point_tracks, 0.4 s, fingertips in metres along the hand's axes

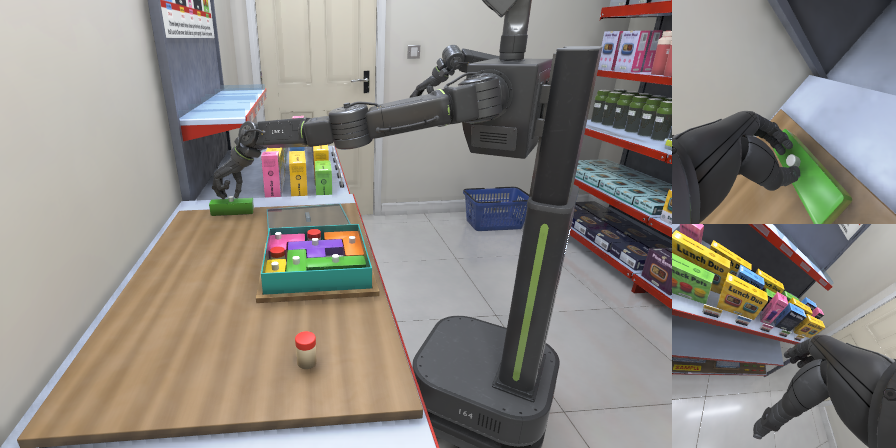R 337 -453 1641, 2 92 40, -85 -20 49, 81, tips 13 -10 103, 18 89 104, 3 90 105, -11 90 102, -24 88 86. L -310 -86 1246, 2 91 40, 99 2 -10, 23, tips 13 -22 104, 20 -57 106, 6 -58 105, -8 -34 56, -18 -33 50. Base. Camera 490, -2 -92 -40
0: (424.3, 72.6, 1.593)
1: (434.9, 106.3, 1.616)
2: (410.1, 104.7, 1.666)
3 thumb: (0.013, -0.010, 0.103)
4 index: (0.018, 0.089, 0.104)
5 middle: (0.003, 0.090, 0.105)
6 ring: (-0.011, 0.090, 0.102)
7 little: (-0.024, 0.088, 0.086)
10: (224.0, 153.4, 1.198)
11: (236.3, 193.7, 1.244)
12: (221.9, 193.5, 1.249)
13 thumb: (0.013, -0.022, 0.104)
14 index: (0.020, -0.057, 0.106)
15 middle: (0.006, -0.058, 0.105)
16 ring: (-0.008, -0.034, 0.056)
17 little: (-0.018, -0.033, 0.050)
base: (0.000, 0.000, 0.000)

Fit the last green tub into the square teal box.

0: (424.3, 72.6, 1.593)
1: (434.9, 106.3, 1.616)
2: (410.2, 104.7, 1.666)
10: (224.3, 156.0, 1.202)
11: (236.4, 196.2, 1.247)
12: (222.1, 195.9, 1.252)
13 thumb: (0.013, -0.022, 0.105)
14 index: (0.020, -0.055, 0.106)
15 middle: (0.006, -0.056, 0.105)
17 little: (-0.018, -0.033, 0.051)
